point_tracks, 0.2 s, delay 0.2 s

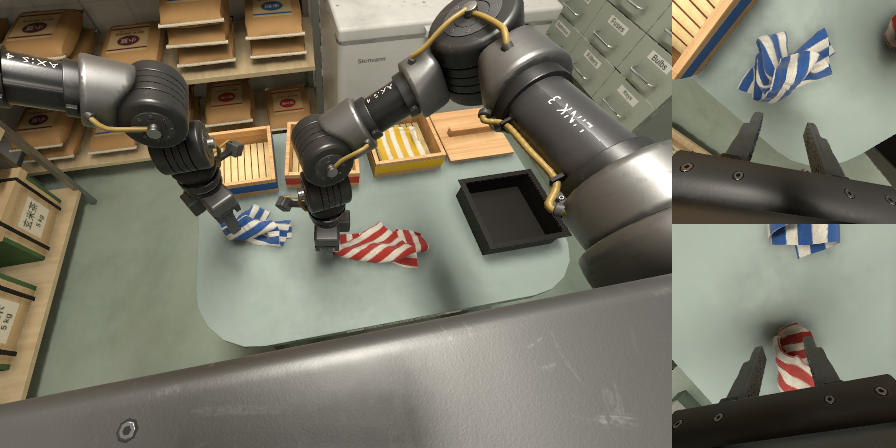R -17 41 698, 0 49 87, -1 -87 49, 46. L -228 -10 642, 0 49 87, 71 62 -35, 50. Camera 683, 0 -49 -87
0: (325.9, 213.8, 0.593)
1: (327.3, 254.9, 0.682)
2: (327.3, 228.4, 0.714)
10: (203.5, 182.8, 0.538)
11: (235.0, 228.5, 0.630)
12: (215.2, 207.8, 0.654)

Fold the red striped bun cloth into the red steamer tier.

0: (329.3, 206.3, 0.577)
1: (330.0, 249.4, 0.665)
2: (330.4, 222.5, 0.698)
10: (225.8, 188.4, 0.542)
11: (253.1, 232.7, 0.635)
12: (234.2, 212.4, 0.659)
